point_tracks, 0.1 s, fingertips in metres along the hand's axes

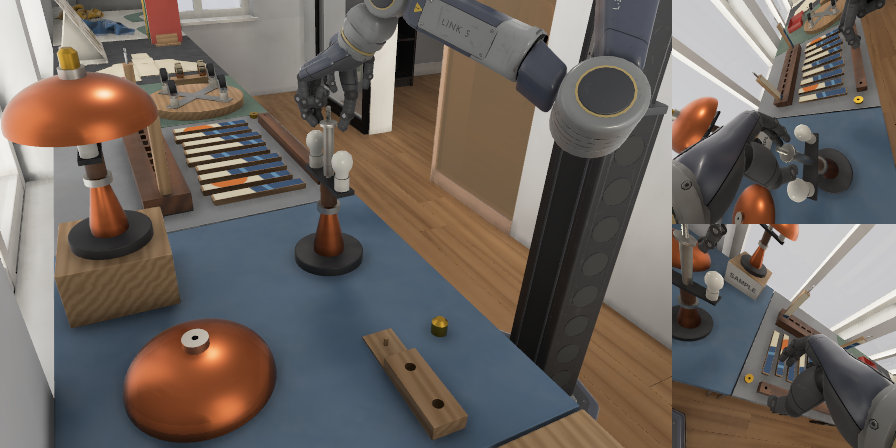R 28 -296 1124, -1 86 51, -97 12 -22, 55, tips 15 12 124, 24 81 125, 6 82 125, -10 40 66, -22 40 59. L -11 -172 875, -1 86 51, 85 28 -45, 36, tips 15 -22 124, 24 -72 125, 6 -73 125, -10 -40 66, -21 -40 59. Base. Camera 1348, 0 -86 -51
0: (349.2, 23.3, 1.063)
1: (364.9, 81.9, 1.132)
2: (330.9, 84.2, 1.116)
3 thumb: (0.015, 0.012, 0.124)
4 index: (0.024, 0.081, 0.125)
5 middle: (0.006, 0.082, 0.125)
6 ring: (-0.010, 0.040, 0.066)
7 little: (-0.022, 0.040, 0.059)
10: (328.4, 43.7, 0.814)
11: (342.8, 122.1, 0.863)
12: (314.5, 115.8, 0.888)
13 thumb: (0.015, -0.022, 0.124)
14 index: (0.024, -0.072, 0.125)
15 middle: (0.006, -0.073, 0.125)
16 ring: (-0.010, -0.040, 0.066)
17 little: (-0.021, -0.040, 0.059)
base: (0.000, 0.000, 0.000)

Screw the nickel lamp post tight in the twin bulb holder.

0: (349.1, 23.4, 1.063)
1: (364.8, 81.9, 1.133)
2: (330.8, 84.2, 1.116)
4 index: (0.024, 0.082, 0.125)
7 little: (-0.021, 0.040, 0.059)
10: (328.3, 43.4, 0.814)
11: (345.2, 119.3, 0.872)
12: (311.7, 117.8, 0.878)
14 index: (0.023, -0.072, 0.125)
17 little: (-0.021, -0.039, 0.059)
